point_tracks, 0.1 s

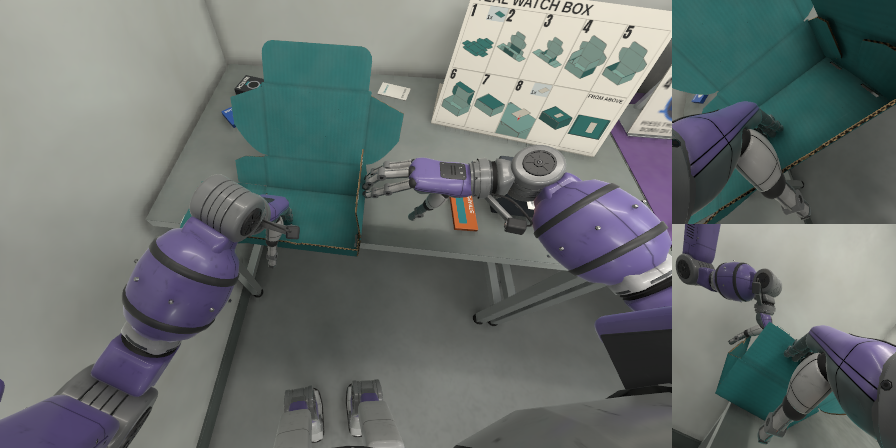R 106 -38 521, -57 34 75, -81 -39 -44, 96, tips 15 -12 123, 21 104 125, 4 106 126, -13 107 121. L -115 29 572, -3 65 76, -13 75 -65, 96, tips 15 12 123, 21 -106 124, 4 -106 126, -13 -107 121. Base. Head -6 60. Camera 1390, 0 -50 -87
0: (446.7, 172.3, 0.431)
1: (412.3, 214.9, 0.546)
2: (367.8, 189.1, 0.495)
3: (0.015, -0.012, 0.123)
4: (0.021, 0.104, 0.125)
5: (0.004, 0.106, 0.126)
6: (-0.013, 0.107, 0.121)
10: (270.6, 195.2, 0.481)
11: (271.3, 260.8, 0.535)
12: (286.1, 216.6, 0.610)
13: (0.015, 0.012, 0.123)
14: (0.021, -0.106, 0.124)
15: (0.004, -0.106, 0.126)
16: (-0.013, -0.107, 0.121)
base: (0.000, 0.000, 0.000)
head: (-0.101, 1.050)

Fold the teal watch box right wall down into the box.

0: (444.2, 172.4, 0.428)
1: (410.2, 215.3, 0.544)
2: (365.1, 189.8, 0.492)
3: (0.015, -0.012, 0.124)
4: (0.021, 0.106, 0.124)
5: (0.003, 0.108, 0.125)
6: (-0.012, 0.106, 0.121)
10: (271.2, 196.5, 0.487)
11: (271.3, 262.2, 0.537)
12: (286.2, 218.9, 0.615)
14: (0.021, -0.105, 0.125)
15: (0.004, -0.109, 0.126)
16: (-0.012, -0.107, 0.122)
